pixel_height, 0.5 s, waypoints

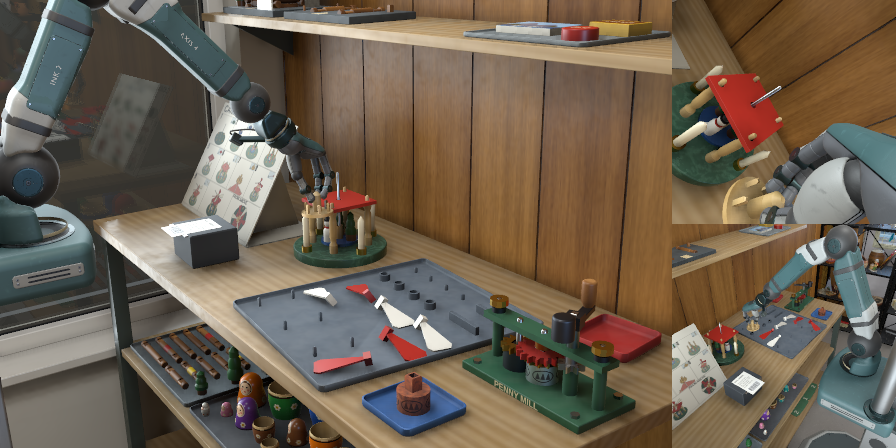R -55 457 1593, 20 97 -14, 72 -5 69, 10, tips 15 34 124, 24 59 126, 6 59 125. Base. Camera 637, -1 31 95, 100 3 0

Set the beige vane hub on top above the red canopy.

R332150240501484500490t502510497i499493498m500497499 B500500500
